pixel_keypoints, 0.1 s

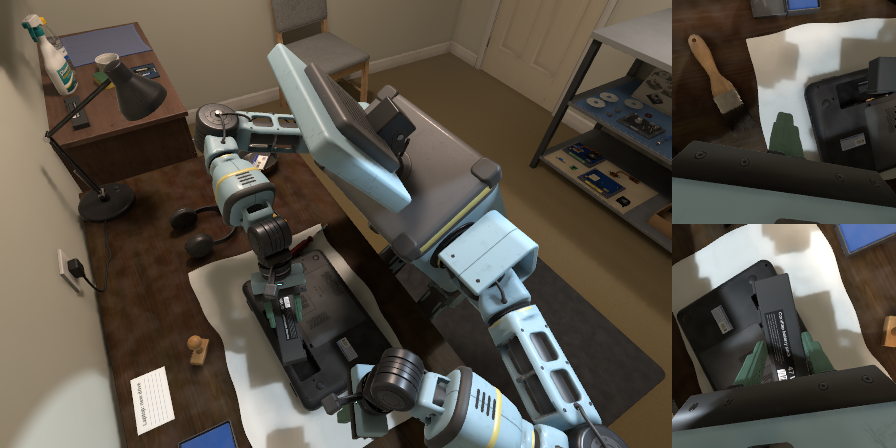R -114 212 877, 10 90 43, -96 19 -19, 49. L 16 368 742, -38 62 68, -7 -76 65, 0. Base. Camera 923, 2 -66 -75

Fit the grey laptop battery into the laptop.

R444579508468637510445650507 L535756500507774503508795498
